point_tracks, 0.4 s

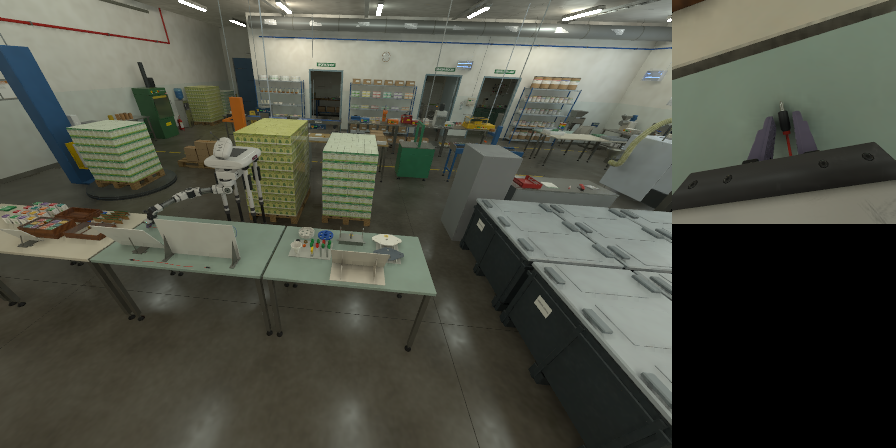R -1802 20 2252, -58 63 52, 14 -54 83, 25. Base. Camera 1331, 3 -83 -55
0: (150.3, 217.0, 2.190)
1: (146.2, 226.3, 2.233)
2: (149.9, 223.7, 2.270)
base: (0.000, 0.000, 0.000)

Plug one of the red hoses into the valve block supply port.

0: (150.2, 217.1, 2.190)
1: (147.1, 225.6, 2.244)
2: (148.8, 224.4, 2.260)
